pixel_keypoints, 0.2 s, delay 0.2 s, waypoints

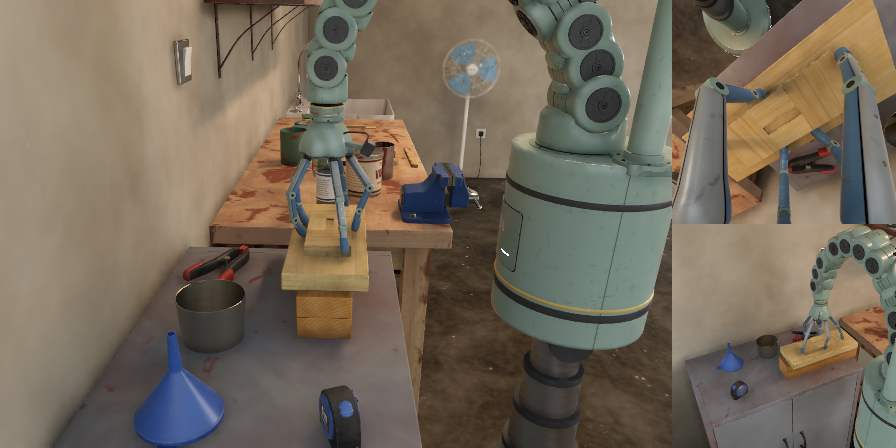R -18 2 1032, -1 93 36, -100 -2 2, 88, tips 0 -52 191, 107 -35 188, 29 40 191, -29 40 191, -106 -35 187. Camera 502, 1 -93 -36

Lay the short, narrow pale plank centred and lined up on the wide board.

R490400497527495497452494497t500484500i525492484m511515500r489515500l476492486
